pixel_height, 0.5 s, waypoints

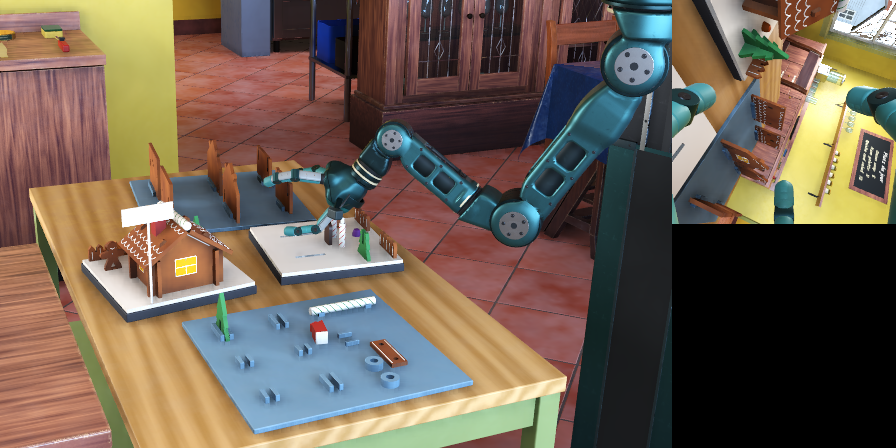R -82 634 1778, -93 27 25, -19 -93 30, 111, tips 0 -66 152, 53 31 153, -55 32 152. Base. Camera 783, 1 36 93, 100 -2 0

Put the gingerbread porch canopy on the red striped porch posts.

R300210140474529487463t500514500i481489493m520489495 B500500500
